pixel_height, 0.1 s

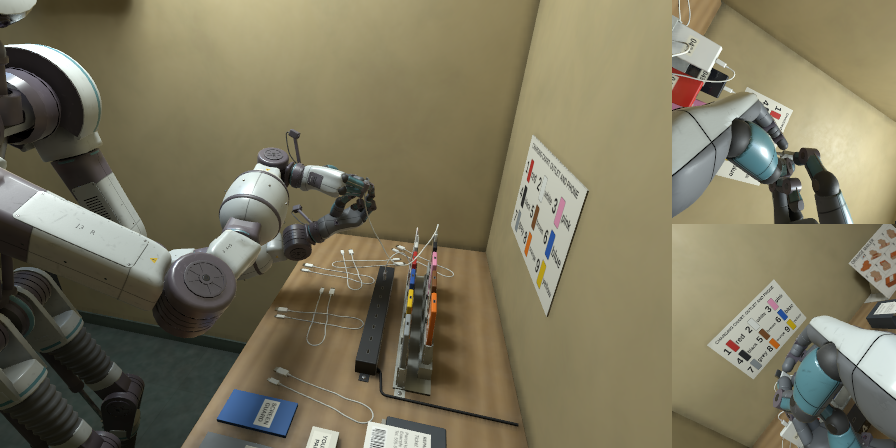R 88 349 963, 87 27 42, 44 -1 -90, 3, tips 25 41 133, 27 71 136, 9 56 79. L 81 370 968, 38 -86 -34, -90 -27 -33, 7, tips 21 -38 154, 23 -78 155, 9 -54 93. Base. Camera 718, 1 44 90, 100 -2 0

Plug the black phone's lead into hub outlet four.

R366184369500500500497t502509496i501492496m500500500 L363190348500500500501t500500500i501500500m500500500 B500500500
